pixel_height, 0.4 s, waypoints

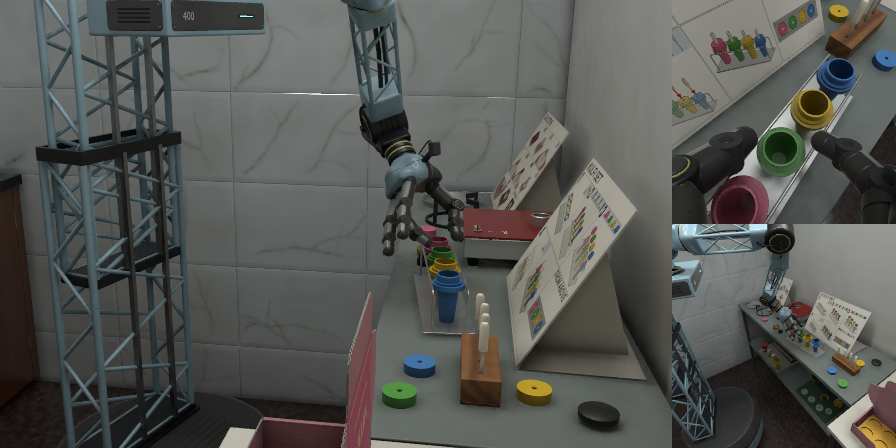R 202 397 1358, 37 69 -62, -85 -2 -52, 51, tips 0 -38 176, 30 106 171, 0 36 178, -30 106 171. Camera 527, 0 27 96, 100 0 0

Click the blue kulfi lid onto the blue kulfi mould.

R434229161503496502509t500495500i500514490m500504500r500514490
